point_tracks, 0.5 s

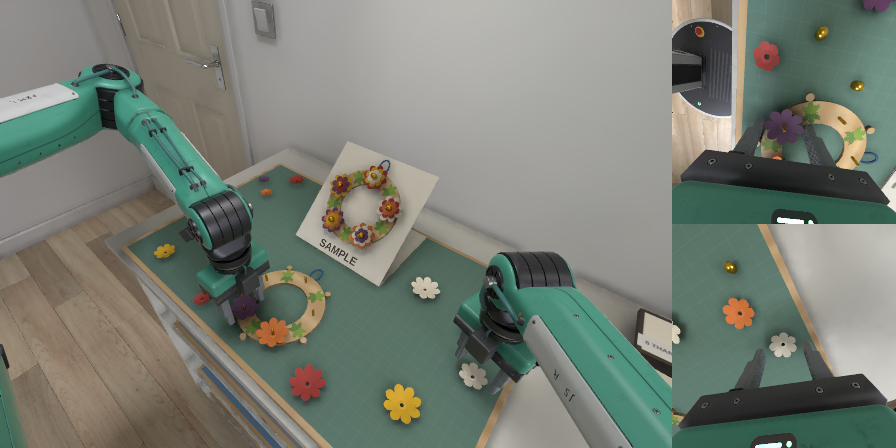R 225 226 545, -1 76 65, 53 55 -64, 56. L -172 152 648, -1 76 65, 65 -49 59, 59. Base. Camera 574, 1 -76 -65
0: (502.4, 323.1, 0.467)
1: (459.4, 347.7, 0.569)
2: (497.8, 387.2, 0.521)
10: (231.2, 260.0, 0.570)
11: (259.4, 291.5, 0.671)
12: (225.5, 318.1, 0.625)
base: (0.000, 0.000, 0.000)

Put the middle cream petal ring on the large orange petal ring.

0: (502.3, 323.0, 0.467)
1: (459.4, 347.6, 0.569)
2: (497.8, 387.1, 0.521)
10: (231.7, 246.3, 0.567)
11: (261.0, 279.4, 0.669)
12: (225.0, 306.8, 0.620)
